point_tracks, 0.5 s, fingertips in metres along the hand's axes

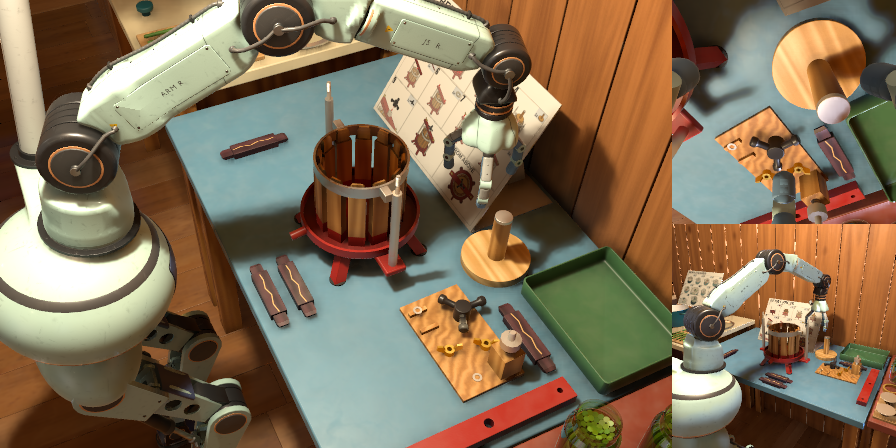R 253 -81 1365, 1 68 74, 80 43 -41, 104, tips 0 -64 147, 51 30 147, -49 29 147. Base. Camera 1136, -1 -68 -73
0: (489.9, 122.8, 1.277)
1: (449.8, 161.7, 1.391)
2: (512.5, 191.1, 1.340)
3 thumb: (0.000, -0.064, 0.147)
4 index: (0.051, 0.030, 0.147)
5 middle: (-0.049, 0.029, 0.147)
base: (0.000, 0.000, 0.000)

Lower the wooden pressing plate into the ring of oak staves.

0: (515.8, 156.2, 1.284)
1: (477.6, 193.8, 1.395)
2: (533.1, 220.9, 1.350)
3 thumb: (0.000, -0.055, 0.147)
4 index: (0.042, 0.024, 0.147)
5 middle: (-0.041, 0.024, 0.147)
